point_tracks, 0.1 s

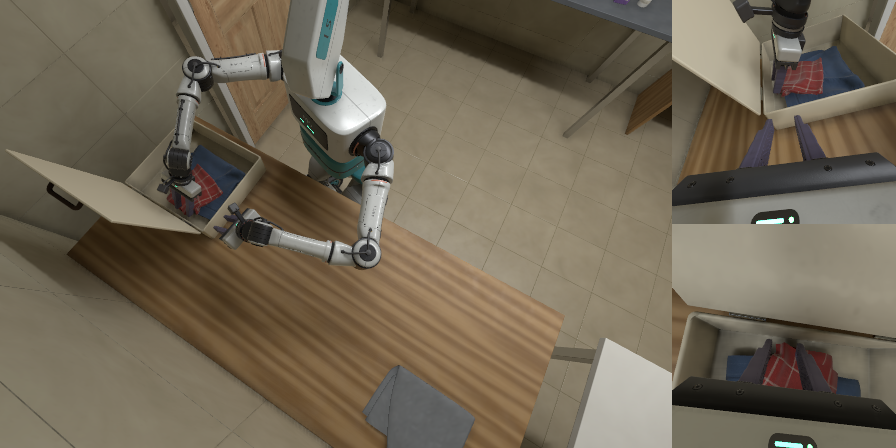R -574 -56 1139, -32 57 76, -83 -55 6, 44. L -387 -1 1030, -68 -11 72, 54 -74 40, 39. Base. Camera 1119, -1 -33 -94
0: (181.1, 187.2, 1.048)
1: (189.9, 212.7, 1.137)
2: (176.3, 203.5, 1.141)
10: (237.5, 226.8, 0.944)
11: (227.7, 216.4, 1.042)
12: (215.8, 229.1, 1.019)
base: (0.000, 0.000, 0.000)

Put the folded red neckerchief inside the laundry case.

0: (181.4, 187.4, 1.050)
1: (190.2, 212.9, 1.139)
2: (176.6, 203.7, 1.143)
10: (237.5, 226.8, 0.944)
11: (227.7, 216.5, 1.042)
12: (215.8, 229.1, 1.019)
